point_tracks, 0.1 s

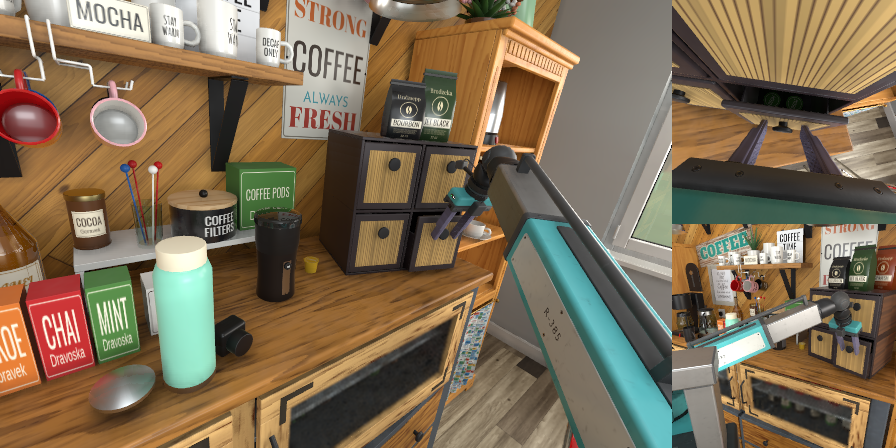R 327 31 933, -24 68 69, 93 -2 36, 60. Camera 446, 10 -94 -33
0: (465.3, 204.3, 0.850)
1: (433.0, 233.6, 0.919)
2: (454.6, 232.7, 0.947)

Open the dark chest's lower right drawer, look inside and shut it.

0: (459.1, 202.1, 0.871)
1: (427.8, 230.7, 0.940)
2: (449.1, 229.8, 0.969)
